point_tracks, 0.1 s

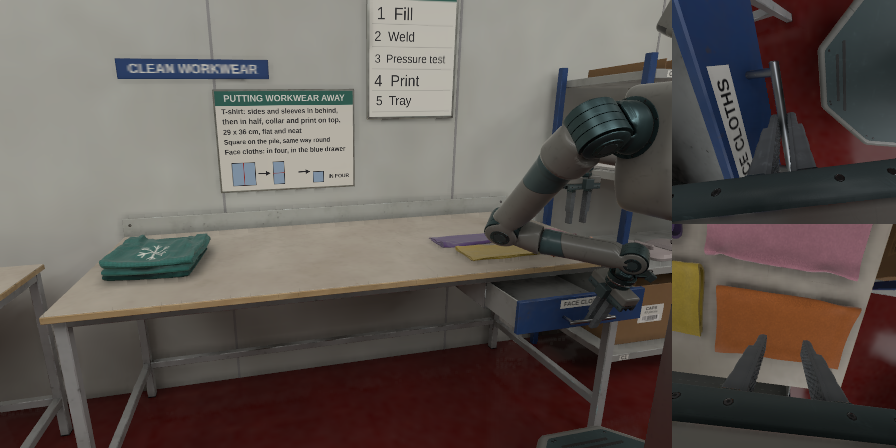R 893 -15 1526, 1 97 25, 98 -7 20, 50. L 791 301 1268, -7 80 59, 20 59 -78, 12. Base. Camera 1285, -2 -97 -24
0: (578.9, 186.9, 1.497)
1: (566.6, 219.4, 1.519)
2: (582.7, 218.3, 1.533)
10: (608.6, 293.3, 1.197)
11: (594.2, 324.4, 1.256)
12: (587.2, 316.5, 1.281)
base: (0.000, 0.000, 0.000)

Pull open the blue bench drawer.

0: (579.0, 186.9, 1.496)
1: (566.7, 219.4, 1.519)
2: (582.7, 218.3, 1.533)
10: (615.3, 295.8, 1.175)
11: (601.9, 328.9, 1.228)
12: (595.2, 322.1, 1.251)
